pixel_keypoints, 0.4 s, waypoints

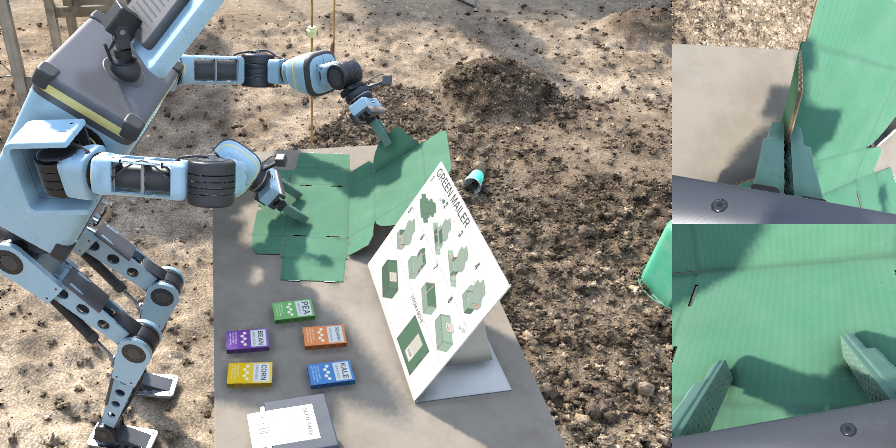R -91 -45 2013, 73 47 50, 18 57 -80, 96. L 132 -211 2059, 53 84 -11, -38 12 -92, 3. Base. Camera 1948, 1 -81 -58

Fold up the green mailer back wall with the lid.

R427444504459462504465500504 L487300487512360495515358490 B500500500
